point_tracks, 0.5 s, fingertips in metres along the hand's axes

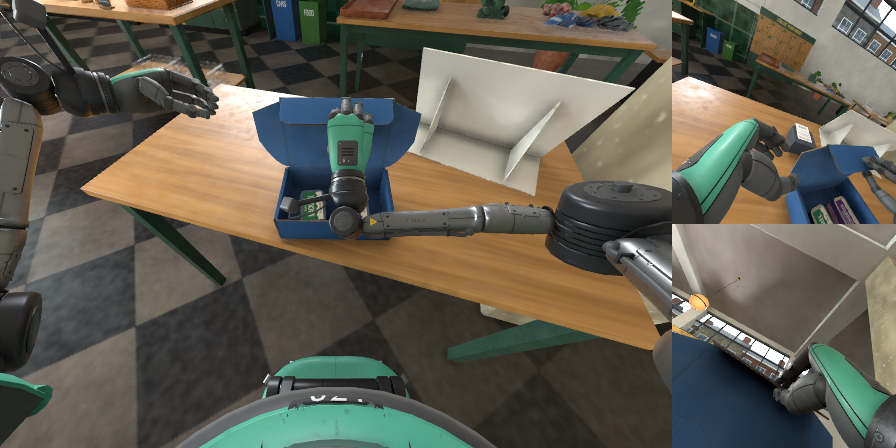R 9 -211 446, 2 -70 71, -1 -71 -70, 4, tips 15 37 124, 19 56 127, 5 57 127, -13 55 124, -27 48 109. L -255 -233 441, 89 27 37, -1 82 -58, 35, tips 15 -22 124, 21 -72 125, 4 -72 126, -13 -72 122, -28 -75 109. Base. Head 0 46. Camera 1263, 0 -58 -81
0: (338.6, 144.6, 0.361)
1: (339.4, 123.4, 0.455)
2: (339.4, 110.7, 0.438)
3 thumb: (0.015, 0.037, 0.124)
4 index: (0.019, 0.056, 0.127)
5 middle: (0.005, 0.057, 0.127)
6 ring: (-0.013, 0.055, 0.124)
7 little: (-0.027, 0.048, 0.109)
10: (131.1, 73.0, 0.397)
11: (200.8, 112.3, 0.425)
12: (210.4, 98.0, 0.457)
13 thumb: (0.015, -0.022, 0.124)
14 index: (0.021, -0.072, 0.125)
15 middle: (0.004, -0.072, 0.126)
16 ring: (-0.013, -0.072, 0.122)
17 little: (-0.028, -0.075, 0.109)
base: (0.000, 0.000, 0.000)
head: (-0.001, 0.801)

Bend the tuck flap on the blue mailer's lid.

0: (340.3, 99.4, 0.318)
1: (340.2, 118.6, 0.437)
2: (340.4, 88.1, 0.415)
3 thumb: (0.015, 0.022, 0.125)
4 index: (0.020, 0.076, 0.124)
5 middle: (0.005, 0.070, 0.126)
6 ring: (-0.013, 0.066, 0.123)
7 little: (-0.028, 0.069, 0.109)
10: (131.4, 72.9, 0.397)
11: (201.0, 112.3, 0.426)
12: (210.6, 97.9, 0.458)
15 middle: (0.004, -0.072, 0.125)
